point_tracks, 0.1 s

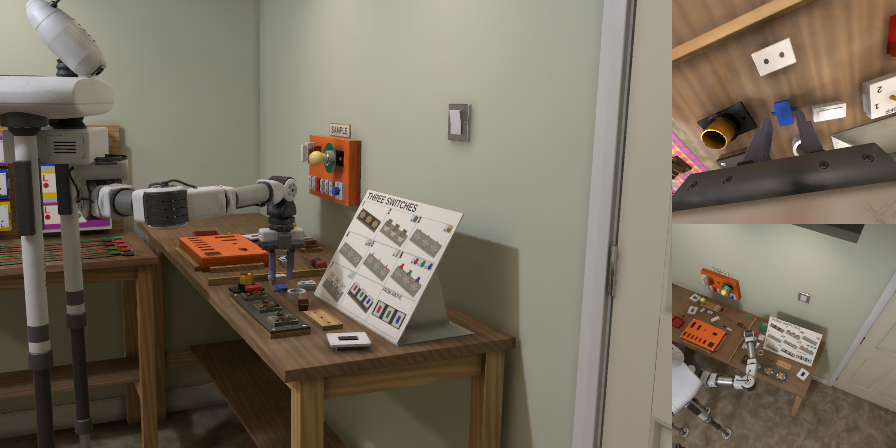R -141 132 1894, -1 99 17, 96 -4 29, 33. Base. Camera 1348, 1 -99 -17
0: (280.5, 228.3, 1.873)
1: (270.4, 274.6, 1.886)
2: (290.5, 273.4, 1.901)
base: (0.000, 0.000, 0.000)

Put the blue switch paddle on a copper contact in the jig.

0: (280.6, 235.0, 1.877)
1: (270.5, 281.1, 1.889)
2: (290.6, 279.9, 1.905)
